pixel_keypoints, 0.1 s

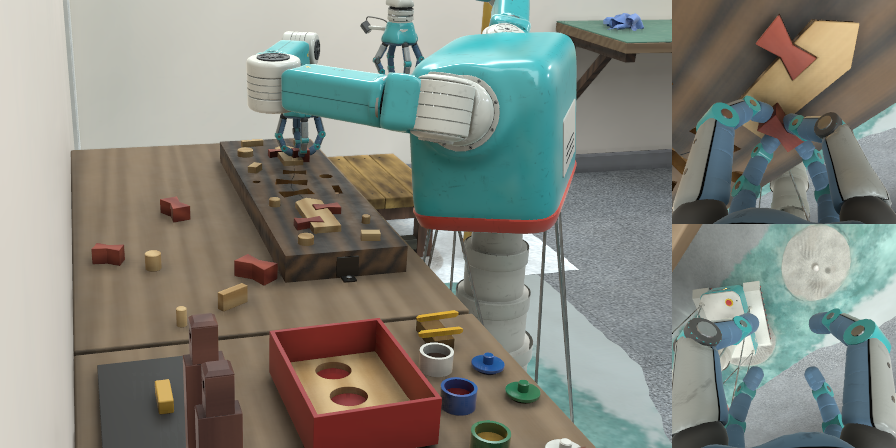R 146 -349 2088, -1 93 36, 95 -10 29, 60, tips 0 -36 123, 36 0 123, 0 37 123, -37 0 124. L -75 -155 1877, -1 94 35, -26 -34 90, 5, tips 0 7 122, 21 0 121, 0 -11 122, -21 0 122. Base. Camera 599, 3 -93 -36

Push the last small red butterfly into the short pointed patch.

R563201500546279500574276499t500500500i501500501m500500500r500500500 L463308502462390499464393502t500471474i460500467m500539461r541500466 B500500500
